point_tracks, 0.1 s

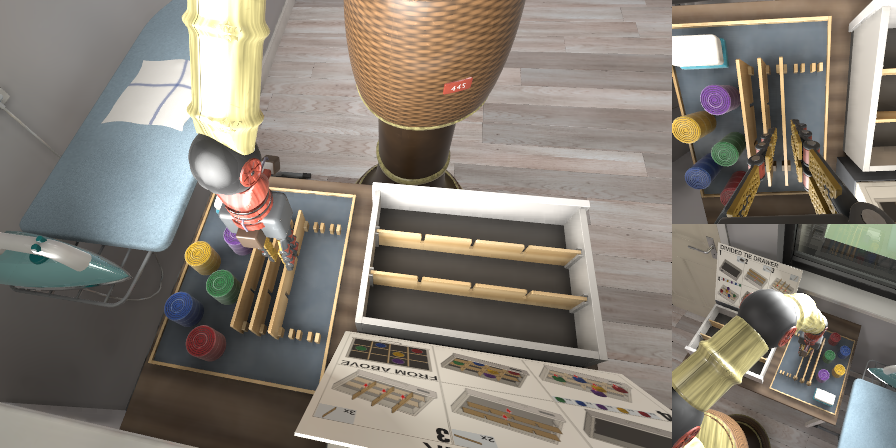R -101 55 685, 11 47 88, 98 11 -17, 23. Camera 728, -11 -47 -87
0: (261.7, 222.1, 0.580)
1: (268.7, 251.8, 0.689)
2: (291.1, 254.6, 0.682)

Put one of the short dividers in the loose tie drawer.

0: (265.4, 232.5, 0.602)
1: (271.8, 259.8, 0.711)
2: (293.5, 262.6, 0.703)
